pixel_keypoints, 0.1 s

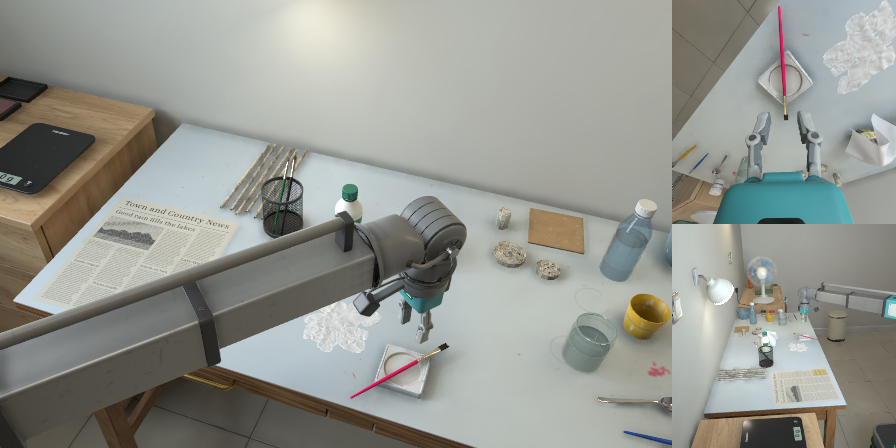R 115 152 903, -3 74 68, -53 -59 61, 30. Camera 843, 3 -74 -68

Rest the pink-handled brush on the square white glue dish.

done
